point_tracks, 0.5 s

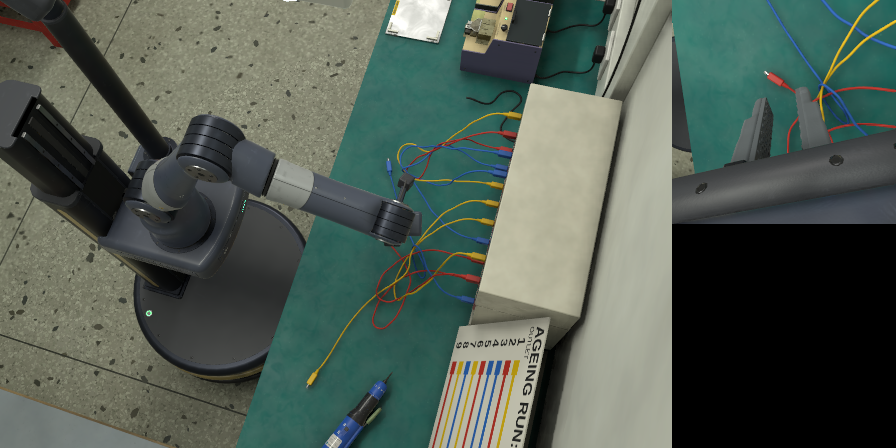R 121 1 1426, 10 2 99, 99 2 -10, 24. Base. Camera 2248, -11 -36 -92
0: (391.7, 222.2, 1.307)
1: (382.3, 223.2, 1.429)
2: (403.2, 223.6, 1.424)
base: (0.000, 0.000, 0.000)

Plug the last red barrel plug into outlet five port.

0: (387.7, 205.9, 1.364)
1: (369.7, 218.2, 1.480)
2: (386.8, 208.5, 1.486)
